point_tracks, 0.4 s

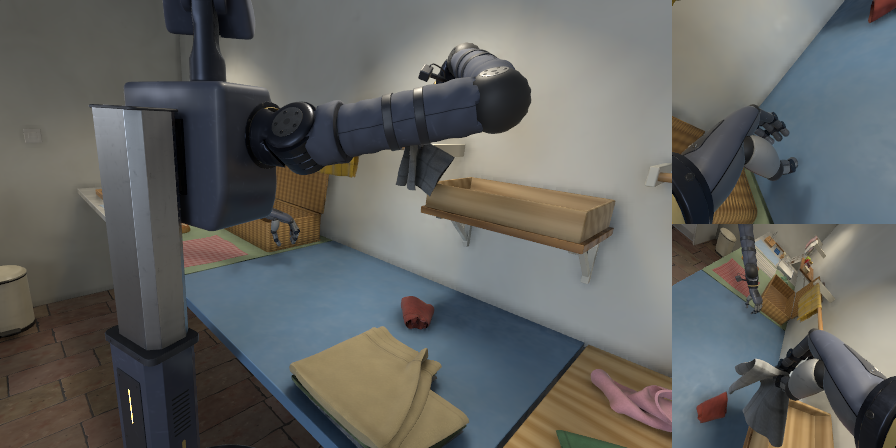R 208 -210 957, -2 92 38, -57 -32 75, 0, tips 15 33 124, 21 47 124, 5 47 125, -13 47 122, -27 49 109. L -186 65 1376, 9 95 31, -95 17 -25, 36, tips 15 -21 125, 21 -73 125, 4 -72 125, -13 -73 122, -27 -75 109. Base. Camera 556, 5 -96 -27
0: (420.1, 93.2, 0.911)
1: (418.0, 142.8, 0.950)
2: (412.3, 141.5, 0.965)
3: (0.015, 0.033, 0.124)
4: (0.021, 0.047, 0.124)
5: (0.005, 0.047, 0.125)
6: (-0.013, 0.047, 0.122)
7: (-0.027, 0.049, 0.109)
10: (280.7, 209.6, 1.339)
11: (277.5, 241.8, 1.369)
12: (292.4, 239.1, 1.383)
13: (0.015, -0.021, 0.125)
14: (0.021, -0.073, 0.125)
15: (0.004, -0.072, 0.125)
16: (-0.013, -0.073, 0.122)
17: (-0.027, -0.075, 0.109)
base: (0.000, 0.000, 0.000)

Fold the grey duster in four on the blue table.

0: (452.9, 78.3, 0.870)
1: (450.3, 130.7, 0.909)
2: (443.9, 129.7, 0.924)
3: (0.018, 0.061, 0.111)
4: (0.019, 0.031, 0.117)
5: (0.005, 0.039, 0.120)
7: (-0.027, 0.050, 0.109)
14: (0.021, -0.072, 0.125)
